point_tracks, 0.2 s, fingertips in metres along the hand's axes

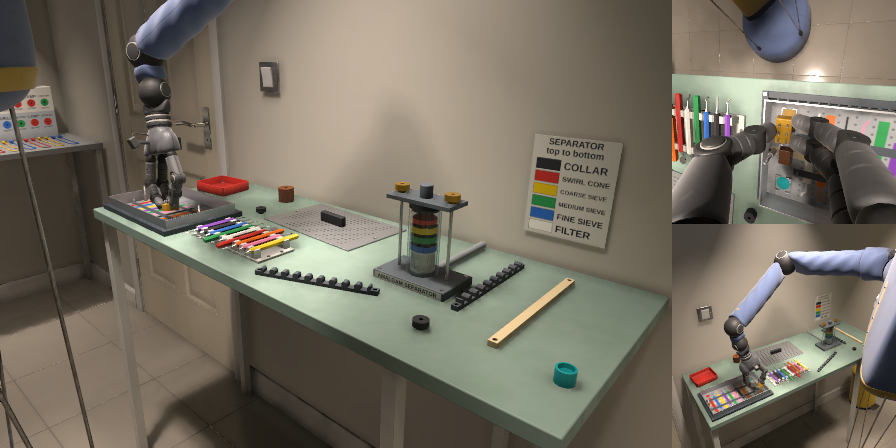R -411 -60 1267, 11 99 6, -71 4 70, 17, tips 0 -21 176, 15 19 178, -15 18 178. Base. Camera 1267, 0 -95 -32
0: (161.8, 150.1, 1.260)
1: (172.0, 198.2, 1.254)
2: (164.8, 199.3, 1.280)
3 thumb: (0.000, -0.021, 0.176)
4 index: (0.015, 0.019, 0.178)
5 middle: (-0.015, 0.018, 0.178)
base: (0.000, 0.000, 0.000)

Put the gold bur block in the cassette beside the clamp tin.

0: (162.2, 157.4, 1.262)
1: (171.2, 205.7, 1.261)
2: (166.8, 206.2, 1.277)
3 thumb: (0.000, -0.010, 0.172)
4 index: (0.015, 0.010, 0.175)
5 middle: (-0.015, 0.009, 0.174)
